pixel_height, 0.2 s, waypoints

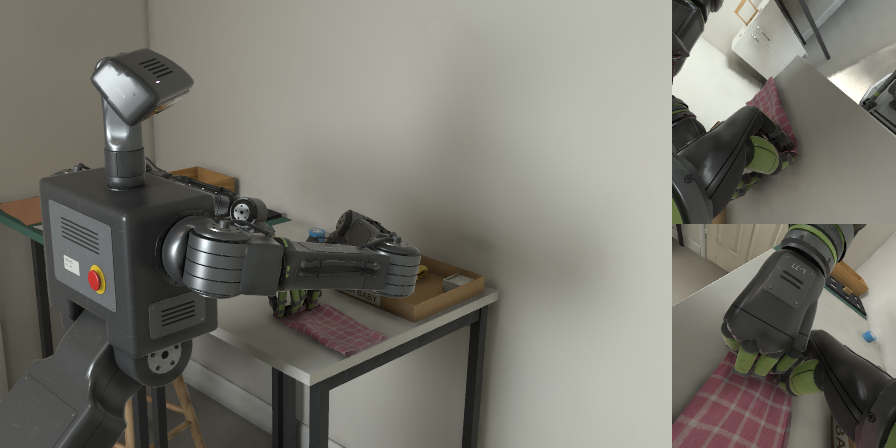R -51 737 1695, -9 99 -5, -68 -2 74, 3, tips 16 37 125, 21 57 126, 4 52 126, -13 54 122, -28 55 109. L -103 737 1647, 7 100 2, -68 3 73, 4, tips 14 -33 125, 22 -50 126, 4 -54 125, -13 -54 122, -28 -55 109. Base. Camera 753, 1 31 95, 100 -2 0

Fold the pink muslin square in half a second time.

R306303014498501501497t499506500i500495500m500496500r500495500l500495500 L280312014501500500496t501492499i500503499m500505500r500506500l500505500 B500500500
